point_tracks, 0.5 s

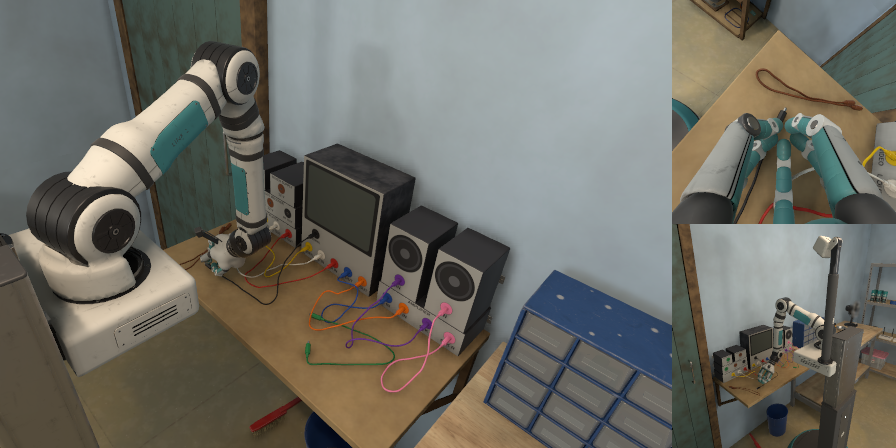R -348 103 1261, -58 28 77, 78 -8 62, 15, tips 0 -16 147, 15 -5 147, 9 12 147, -9 12 147, -15 -5 147. Base. Camera 853, 7 -83 -55
0: (231.1, 248.5, 1.169)
1: (208.9, 259.3, 1.250)
2: (220.5, 257.7, 1.272)
3: (0.000, -0.016, 0.147)
4: (0.015, -0.005, 0.147)
5: (0.009, 0.012, 0.147)
6: (-0.009, 0.012, 0.147)
7: (-0.015, -0.005, 0.147)
base: (0.000, 0.000, 0.000)

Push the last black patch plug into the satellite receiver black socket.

0: (224.3, 247.9, 1.189)
1: (203.0, 258.4, 1.270)
2: (214.6, 256.9, 1.292)
5: (0.010, 0.012, 0.147)
6: (-0.009, 0.013, 0.147)
